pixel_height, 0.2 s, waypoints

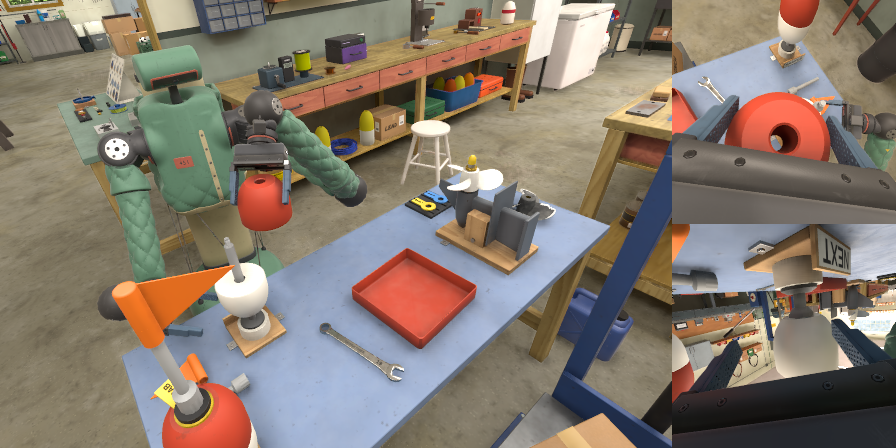R -378 664 602, 97 23 -3, 1 9 100, 110. L -202 400 682, -7 71 -70, -100 -2 7, 104. Base. Camera 776, -5 57 82, 100 9 0

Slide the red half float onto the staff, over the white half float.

R205312112500500500500 L221203406499506499494 B500499500
